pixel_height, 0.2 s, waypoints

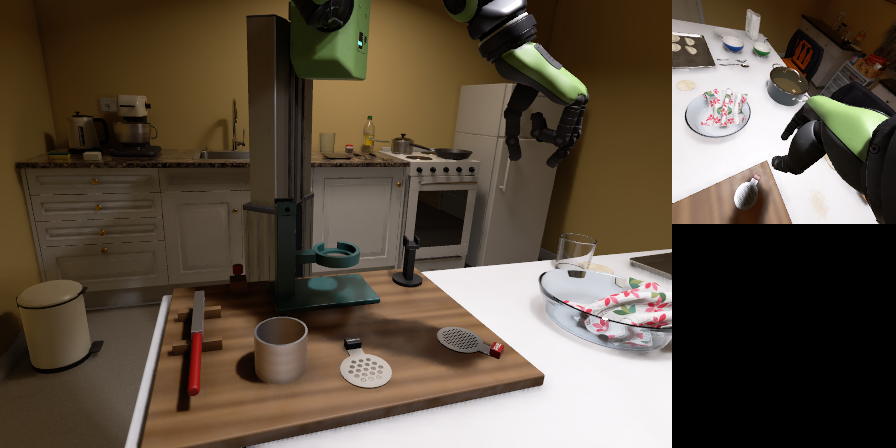R 267 51 521, 4 97 22, 86 8 -50, 17, tips 15 24 124, 15 70 126, 7 44 74, -10 41 66. Base. Camera 383, 1 29 96, 100 -4 0

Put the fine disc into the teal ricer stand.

R533160323500500500499t500500500i500500500m500500500r500500500 B500500500
